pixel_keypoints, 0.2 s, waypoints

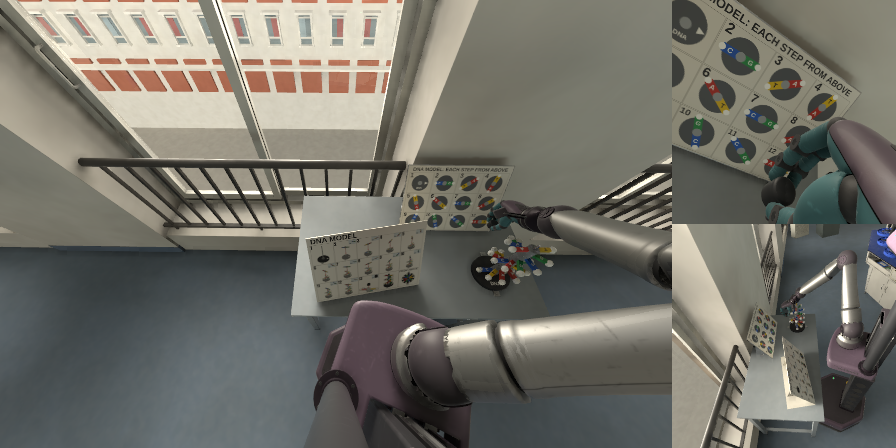R 519 -1 738, 2 50 87, 23 -85 48, 16, tips 13 33 124, 24 63 125, 5 64 125, -10 43 56, -22 41 51. Base. Camera 922, 0 -51 -86

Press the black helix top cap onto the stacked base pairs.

R712475444682511456682503447t503527489i497485495m500486494r500499500l501499501
